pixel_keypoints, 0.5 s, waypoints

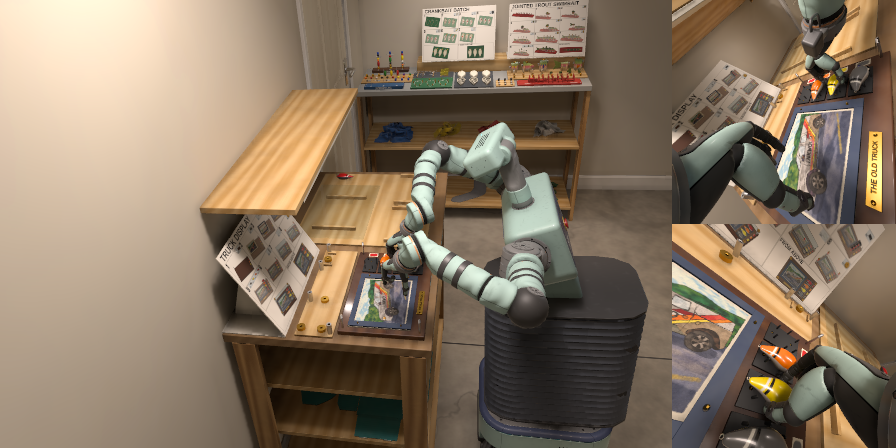R 200 116 1762, 23 86 46, -82 -8 57, 17, tips 13 18 104, 12 59 106, 6 38 54. L 161 172 1546, 10 84 53, 69 33 -65, 41, tips 13 -2 104, 12 -76 105, 5 -37 62. Base. Camera 1085, -10 -84 -53

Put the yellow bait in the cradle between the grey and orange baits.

R555505500568556498556553501t500499500i500502500m500500500 L555538500567599498548584502t500501500i500500500m500500500
